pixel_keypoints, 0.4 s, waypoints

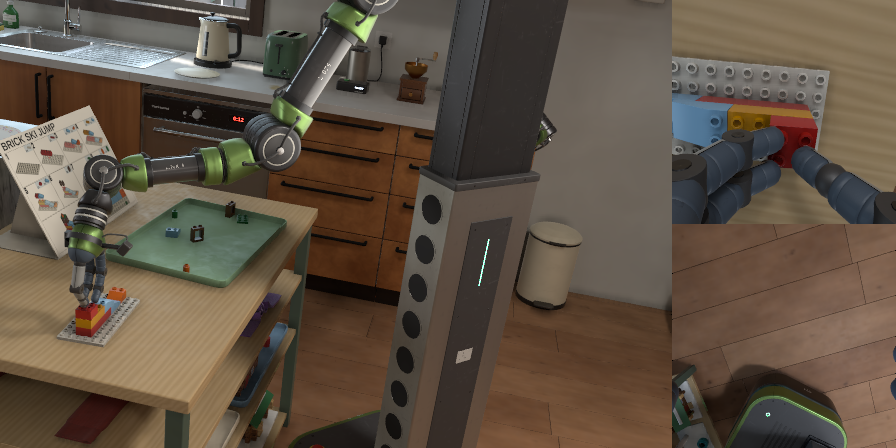R 522 -101 2304, -9 89 44, 92 24 -32, 126, tips 0 -75 146, 12 74 147, -12 74 147. L -486 141 1439, -12 92 37, -13 36 -92, 5, tips 0 13 145, 12 -9 147, -12 -9 147. Base. Camera 814, 12 -92 -38

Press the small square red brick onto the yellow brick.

R672397500642443500687459500 L252527502251613504254607500t500493497i500502497m500503497 B500500500
